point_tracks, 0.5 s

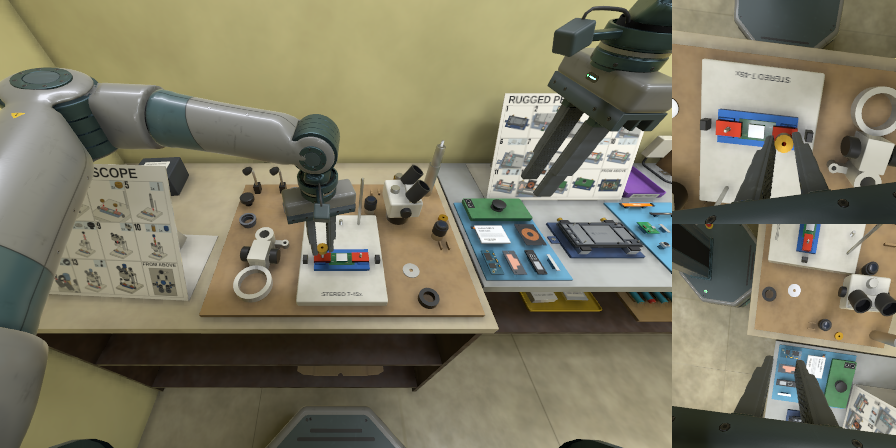R 324 -70 420, 0 67 74, 0 -74 67, 31. L -31 52 593, 0 67 75, -97 19 -18, 25. Base. Head 0 48. Camera 566, 0 -67 -74
0: (592.3, 103.4, 0.330)
1: (546.7, 189.7, 0.402)
2: (530.0, 169.3, 0.437)
10: (318.8, 208.1, 0.504)
11: (311.4, 247.9, 0.590)
12: (330.8, 243.7, 0.597)
base: (0.000, 0.000, 0.000)
head: (0.001, 0.835)

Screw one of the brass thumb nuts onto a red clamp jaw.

0: (592.1, 103.3, 0.330)
1: (546.6, 189.7, 0.402)
2: (529.9, 169.3, 0.437)
10: (319.4, 212.3, 0.513)
11: (314.3, 250.5, 0.599)
12: (329.1, 247.3, 0.605)
head: (-0.002, 0.834)
